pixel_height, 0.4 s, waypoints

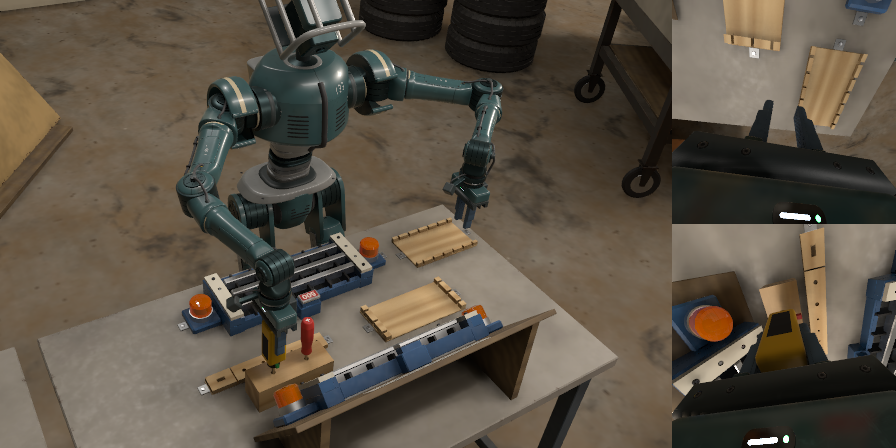R -57 1126 1027, 0 100 -1, -53 1 85, 42. L 414 1113 1478, 0 100 0, -43 0 90, 30. Base. Camera 1296, 4 61 79, 100 -7 0

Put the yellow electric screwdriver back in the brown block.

R273340170500500500520 L462218183 B500500500
